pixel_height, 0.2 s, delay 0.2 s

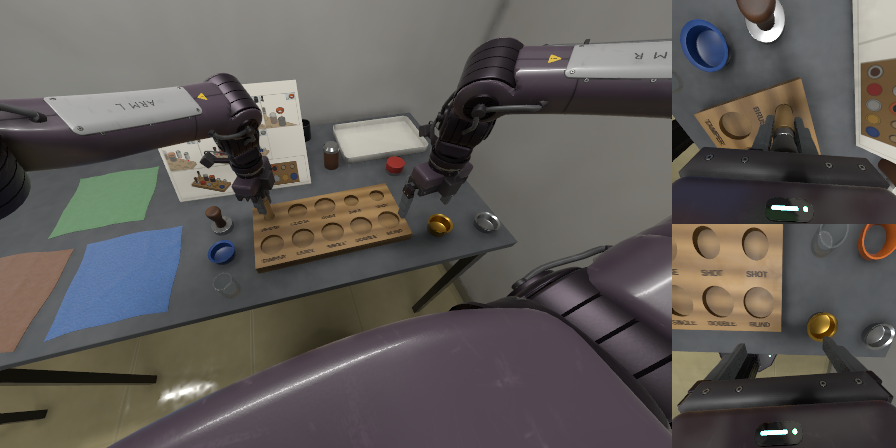R 212 410 348, 0 100 0, 93 0 36, 110. L -193 461 393, 1 100 0, 16 0 99, 28. Base. Camera 544, 0 81 58, 100 0 0

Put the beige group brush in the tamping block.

R424204134500500500500 L264206073500500500498
